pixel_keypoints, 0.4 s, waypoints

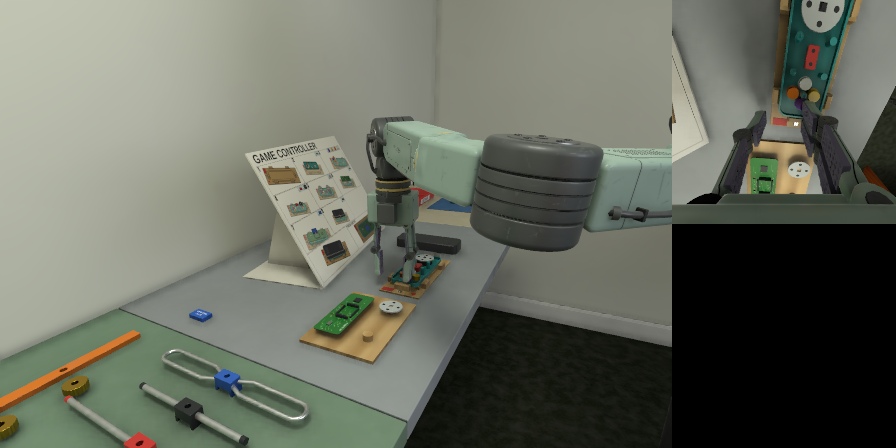R 111 83 757, 5 96 28, 91 8 -41, 45. Base. Camera 342, -4 -96 -28

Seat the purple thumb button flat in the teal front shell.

R554472503539560501569565504 B500501500
